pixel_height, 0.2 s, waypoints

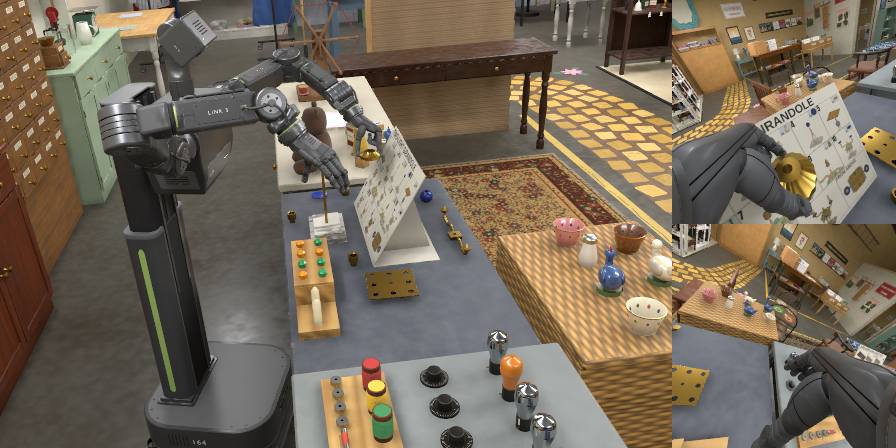R -61 562 1286, 6 99 12, 90 0 -43, 81, tips 13 -10 103, 18 89 104, 3 90 105, -11 90 102, -24 88 86. L 55 707 1809, -7 89 -45, -99 0 14, 40, tips 14 -3 105, 13 -74 108, 6 -38 53, -9 -36 47, -19 -35 43. Base. Camera 961, -3 46 89, 100 7 0

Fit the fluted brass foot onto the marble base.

R324180400 L352152257500534500485t501478499i501514500m500500500r500500500l500500500 B500500500
